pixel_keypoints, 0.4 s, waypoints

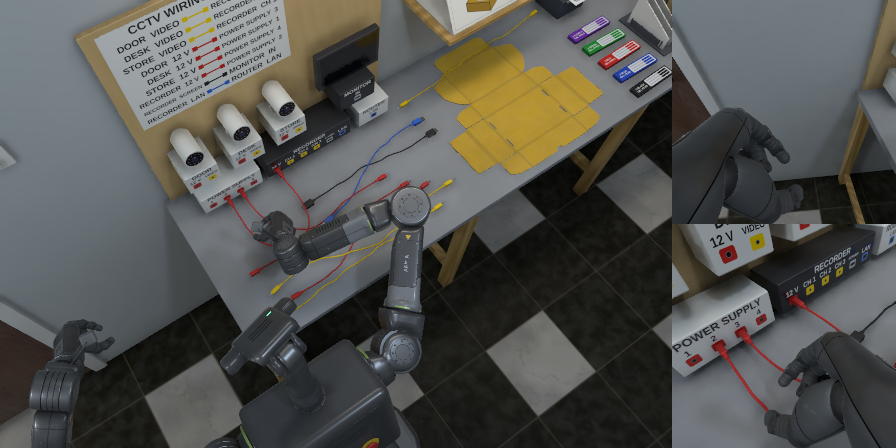R -205 15 1546, -64 16 75, 36 -80 48, 16, tips 14 25 125, 15 68 125, 6 43 74, -10 40 66, -21 39 59. L -504 239 1232, 34 8 94, 74 59 -32, 14, tips 15 -26 124, 15 -68 126, 6 -44 74, -10 -40 66, -22 -39 59. Base. Camera 2246, -3 -45 -89

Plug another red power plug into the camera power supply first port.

R455497500428535488428514490t500500500i500500500m500500500r500500500l500500499 L224673500272670501264657499t499499500i500500499m500500500r500500500l500500500 B500500500
